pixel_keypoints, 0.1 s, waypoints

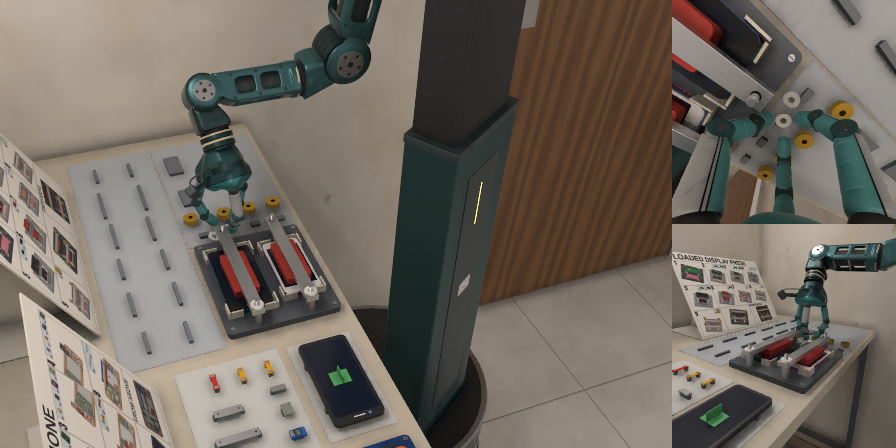R -205 -10 1580, -3 77 63, -52 -55 65, 30, tips 0 -23 153, 20 12 153, -21 12 153. Base. Camera 1030, 3 -77 -63

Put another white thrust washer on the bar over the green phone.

R387424507397513506385489508t500500500i500500500m500501500 B500500500
